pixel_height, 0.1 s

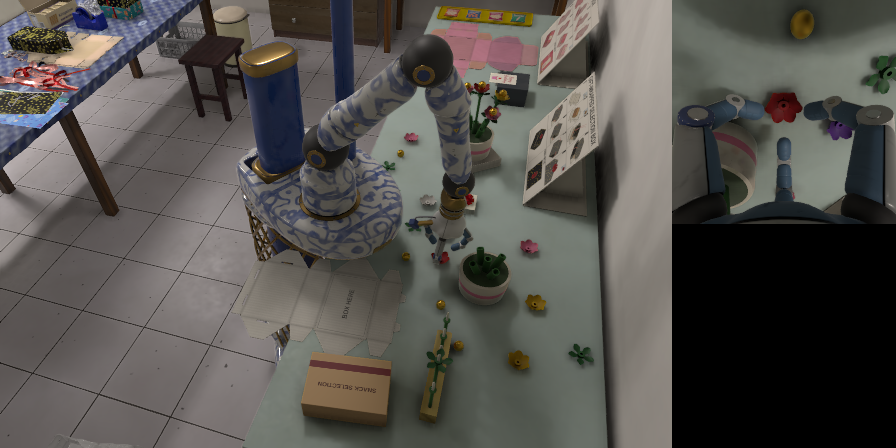R 235 1041 934, -5 100 5, 41 -2 91, 48, tips 0 -32 133, 28 16 133, -28 16 133. Base. Camera 1085, -3 70 71, 100 5 0

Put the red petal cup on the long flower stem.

R440254025500500500501t500500499i500500500m500500500 B500500500
